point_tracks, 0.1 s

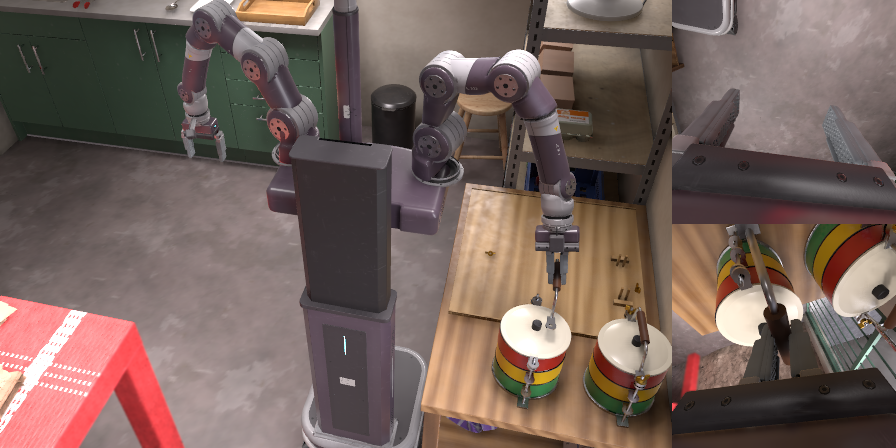R 518 126 1507, 9 96 27, 94 1 -35, 17. L -394 -213 1964, 5 74 67, -96 -15 24, 94. Base. Camera 1396, -5 -74 -67
0: (556.3, 227.9, 1.475)
1: (547.8, 276.6, 1.514)
2: (564.5, 277.2, 1.501)
10: (198.2, 119.7, 1.884)
11: (188.9, 150.9, 1.977)
12: (223.0, 155.4, 1.950)
base: (0.000, 0.000, 0.000)

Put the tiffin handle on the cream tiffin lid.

0: (551.2, 235.5, 1.458)
1: (547.0, 284.7, 1.494)
2: (556.1, 285.0, 1.487)
10: (198.3, 119.6, 1.884)
11: (189.0, 150.9, 1.978)
12: (223.0, 155.3, 1.951)
